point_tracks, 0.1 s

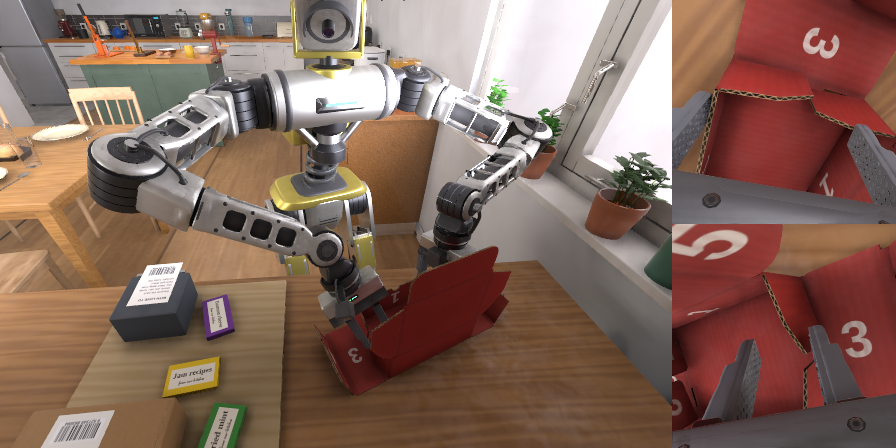R 75 206 567, 48 82 33, -85 52 -5, 38. L 227 141 653, 2 88 47, 54 39 -75, 103. Base. Camera 564, 1 -81 -59
0: (345.2, 284.7, 0.528)
1: (388.1, 324.5, 0.568)
2: (362.0, 341.0, 0.566)
10: (449.1, 241.2, 0.596)
11: (464.6, 305.5, 0.607)
12: (418.9, 273.8, 0.699)
base: (0.000, 0.000, 0.000)

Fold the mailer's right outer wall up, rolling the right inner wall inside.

0: (349.9, 280.6, 0.543)
1: (387.4, 327.3, 0.574)
2: (363.0, 340.9, 0.567)
10: (449.2, 247.1, 0.602)
11: (461.0, 309.6, 0.620)
12: (417.4, 275.7, 0.708)
